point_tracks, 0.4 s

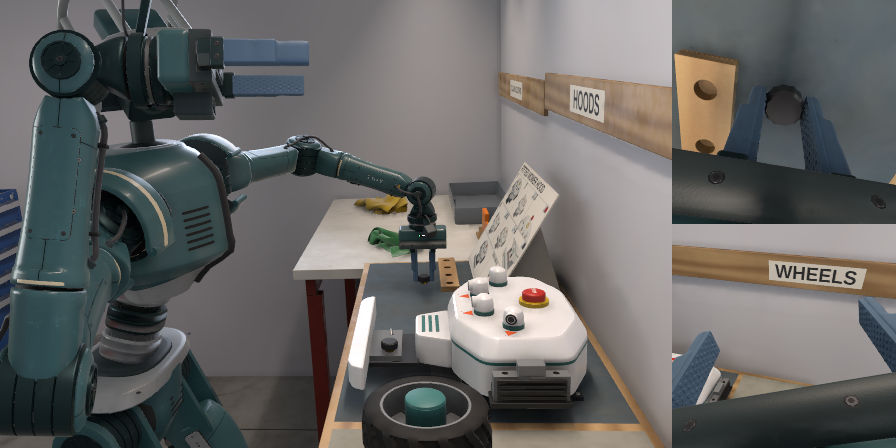R -41 -148 625, 100 -2 9, 9 -2 -100, 110. L 213 125 1561, 6 97 24, -99 2 15, 28. Base. Camera 550, -7 -97 -24
0: (166.9, 69.8, 0.615)
1: (291.8, 85.5, 0.690)
2: (294.5, 51.2, 0.560)
10: (421.4, 226.6, 1.532)
11: (412.8, 274.7, 1.565)
12: (432.8, 274.4, 1.557)
base: (0.000, 0.000, 0.000)

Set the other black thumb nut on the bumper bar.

0: (166.9, 69.9, 0.615)
1: (291.7, 85.6, 0.690)
2: (294.5, 51.3, 0.560)
10: (421.1, 221.4, 1.529)
11: (418.3, 269.6, 1.560)
12: (426.7, 269.5, 1.557)
